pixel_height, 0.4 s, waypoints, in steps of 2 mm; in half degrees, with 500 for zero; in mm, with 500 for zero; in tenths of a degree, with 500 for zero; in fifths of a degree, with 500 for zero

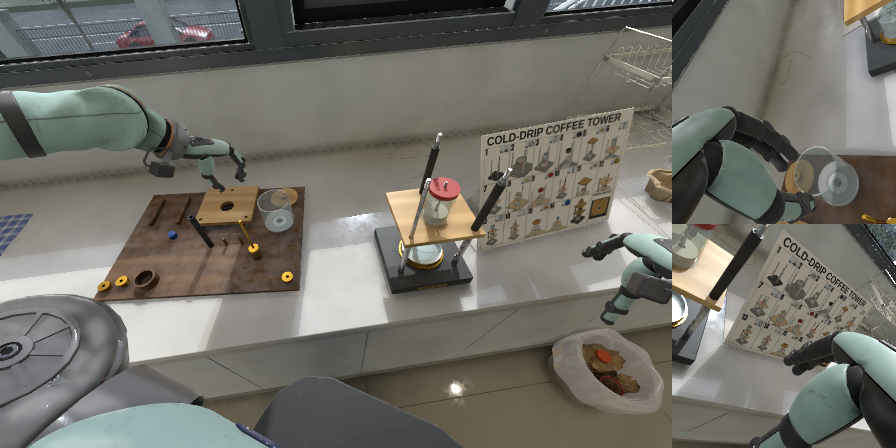R 342 330 160, 0 100 0, 38 0 93, 81, tips 13 -10 103, 18 89 104, 3 90 105. L -229 340 401, 2 100 1, -67 2 -74, 30, tips 12 -18 105, 20 -61 106, 6 -60 106. Base. Head 22 45. Camera 1383, -3 77 64, 100 4 0

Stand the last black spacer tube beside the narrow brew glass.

R600281527t500500500 L186203482498500502499t500500500 B500500500
